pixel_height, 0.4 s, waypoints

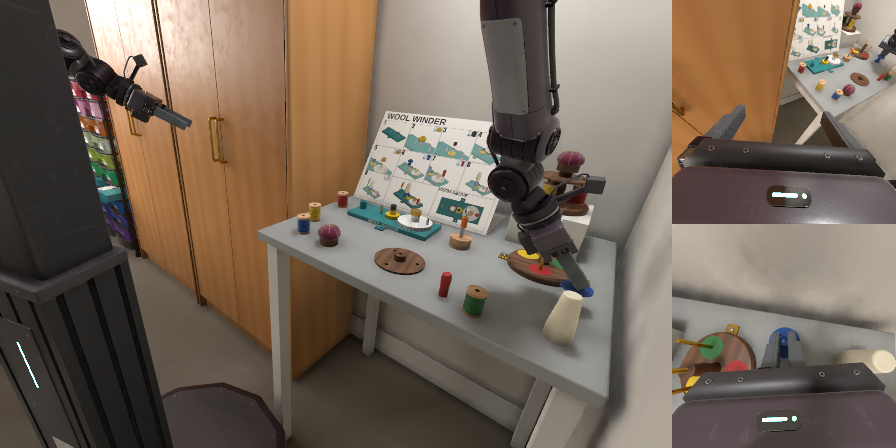R 430 291 471, 60 76 -27, -41 0 -91, 10. L -399 120 897, 84 49 22, 30 -8 -95, 110. Base. Camera 347, 2 40 92, 100 -5 0

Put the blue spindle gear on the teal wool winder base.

R577268072500501500490 L183122227500500500500 B500500500
